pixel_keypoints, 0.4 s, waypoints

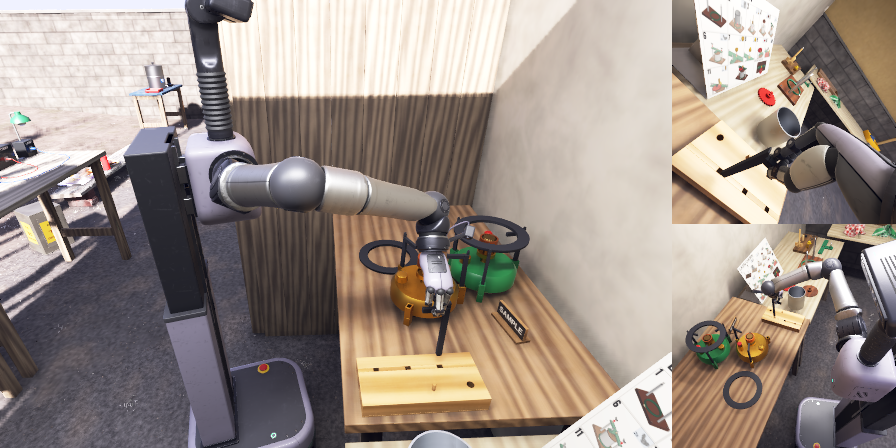R 204 170 735, 1 88 47, -3 47 -88, 1, tips 12 29 104, 21 42 106, 5 44 104, -8 35 48. Base. Camera 697, -1 -88 -48

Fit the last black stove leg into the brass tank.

R604504553598575544595581556t510546464i490474484m498480486r500501499 B500500500
